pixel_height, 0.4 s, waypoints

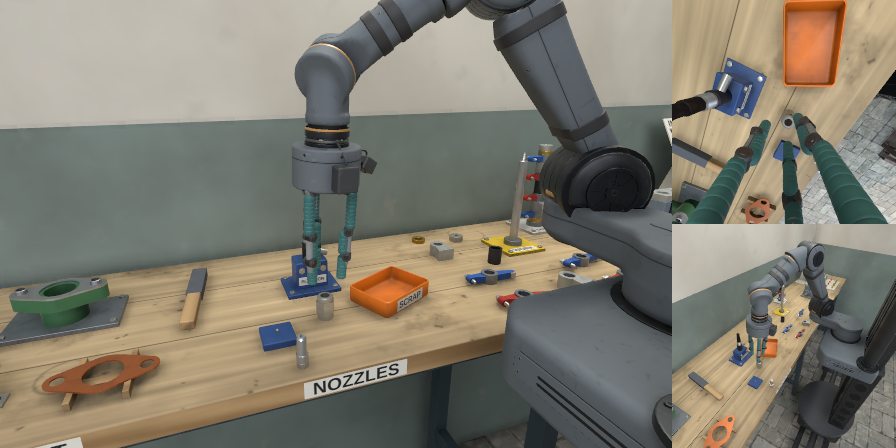R -25 270 579, -5 100 4, 100 6 -6, 42. Base. Camera 354, -1 32 95, 100 2 0

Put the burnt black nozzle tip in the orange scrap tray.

R319215158509544526500 B500500500
